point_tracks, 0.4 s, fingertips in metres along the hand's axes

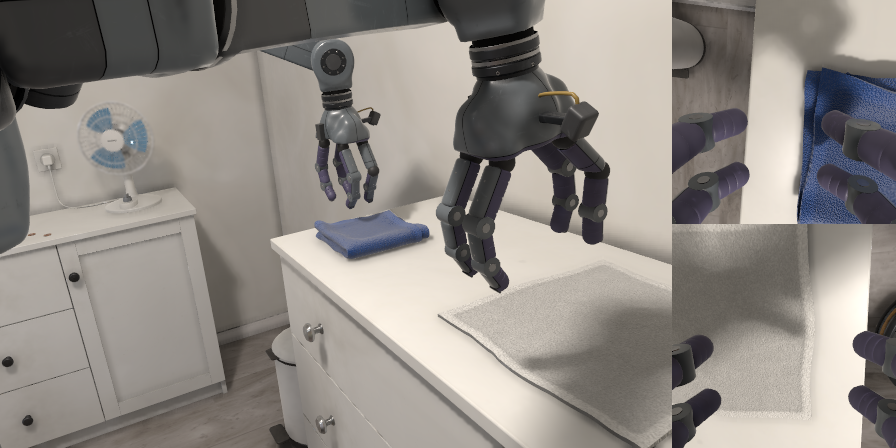R 198 22 556, 25 90 37, -89 36 -28, 99, tips 22 -59 176, 22 59 176, -22 59 176, -22 -59 176. L 28 -62 1118, 13 92 36, 52 24 -82, 52, tips 22 36 176, 22 -36 175, -22 -36 176, -22 36 176. Camera 1313, -10 -94 -31
0: (514.2, 131.7, 0.512)
1: (573.8, 223.0, 0.573)
2: (482.0, 266.9, 0.539)
3 thumb: (0.022, -0.059, 0.176)
4 index: (0.022, 0.059, 0.176)
5 middle: (-0.022, 0.059, 0.176)
6 ring: (-0.022, -0.059, 0.176)
10: (341.1, 135.3, 1.075)
11: (358.2, 196.2, 1.088)
12: (339.3, 189.3, 1.147)
13 thumb: (0.022, 0.036, 0.176)
14 index: (0.022, -0.036, 0.175)
15 middle: (-0.022, -0.036, 0.176)
16 ring: (-0.022, 0.036, 0.176)

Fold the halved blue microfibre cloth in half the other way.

0: (514.3, 132.1, 0.511)
1: (574.2, 223.3, 0.572)
2: (481.9, 267.5, 0.538)
6 ring: (-0.022, -0.060, 0.176)
10: (337.1, 135.2, 1.058)
11: (351.6, 198.0, 1.055)
12: (337.7, 192.7, 1.121)
14 index: (0.022, -0.036, 0.176)
